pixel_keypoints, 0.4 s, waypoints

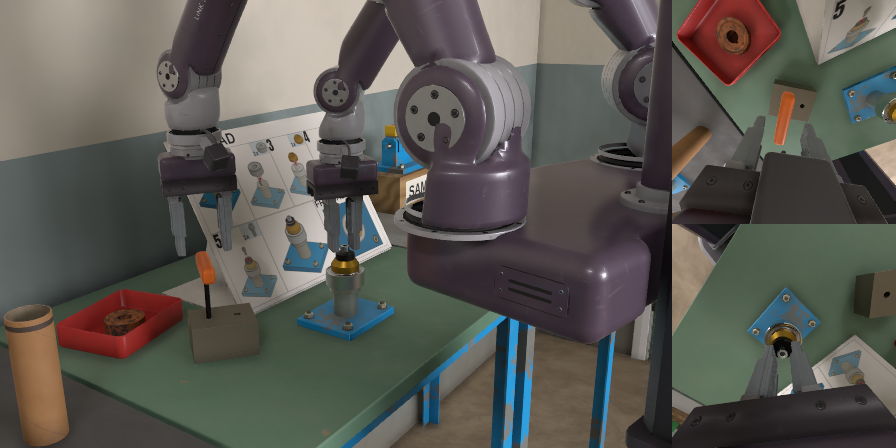R 11 26 1063, 3 96 29, -95 11 -28, 21. L -179 25 963, 3 96 29, 96 -11 27, 50. Base. Camera 456, -2 -96 -29

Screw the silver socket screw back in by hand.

R505406500511519511502531487 L360395500 B500500500
